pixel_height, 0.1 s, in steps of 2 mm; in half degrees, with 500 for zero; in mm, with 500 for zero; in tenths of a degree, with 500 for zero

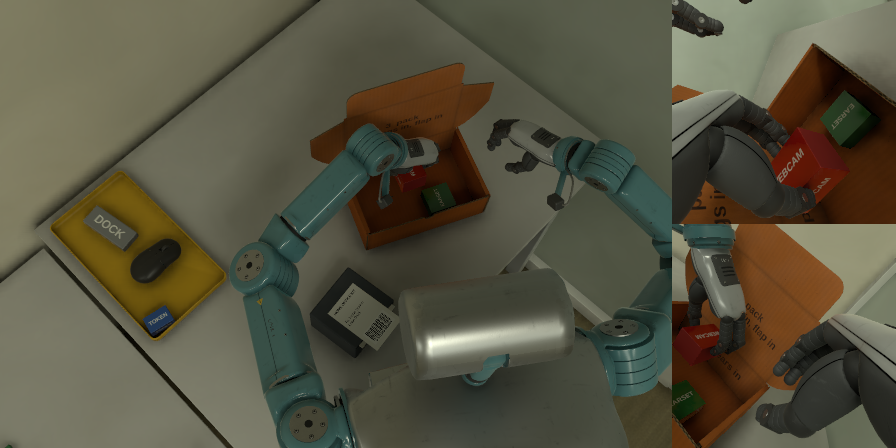R 298 1226 677, -29 94 18, -58 -32 75, 34, tips 16 23 124, 21 71 126, 4 72 125. L 134 1313 701, -10 97 24, -93 -1 -37, 45, tips 15 -15 125, 21 -75 125, 4 -75 126. Base. Camera 2180, -1 92 40, 100 1 0

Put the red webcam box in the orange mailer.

R502154477500500500501t500500500i500500500m500500500 L424161419501504500485t500489499i499507499m501504499 B500500500
